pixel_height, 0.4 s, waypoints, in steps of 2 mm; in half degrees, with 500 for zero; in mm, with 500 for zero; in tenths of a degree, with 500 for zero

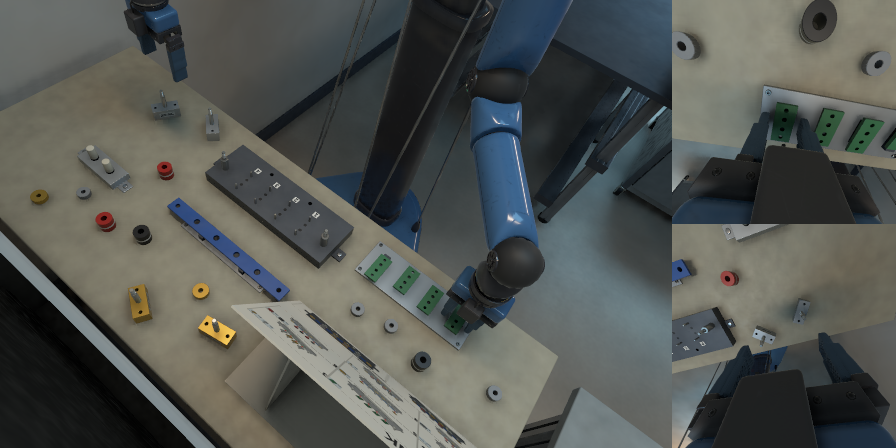R -269 606 746, 0 100 0, -72 0 69, 94. L 335 758 295, 0 100 0, -78 0 62, 41. Base. Camera 1588, 11 84 53, 99 -13 0

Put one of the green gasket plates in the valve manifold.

R163059491 L458316414500499500476 B500501500
